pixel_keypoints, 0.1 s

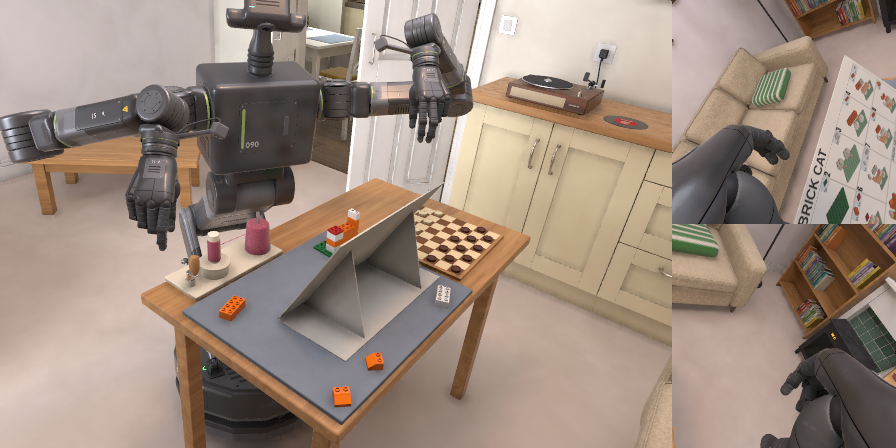R -303 18 929, -8 87 49, 5 50 -87, 29, tips 15 16 124, 15 77 126, 6 43 74, -10 40 66, -21 39 59. L 189 -215 1187, -6 87 49, -16 -49 86, 76, tips 15 0 124, 24 -89 126, 6 -93 125, -10 -40 67, -21 -39 59. Base. Camera 785, 8 -87 -49

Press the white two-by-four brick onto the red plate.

R325422500334504498327523503t500500500i500500500m500500499r500500500l501499499 L595296499585367491590384504t500488500i500510500m500512500r500500500l500500500 B500500500
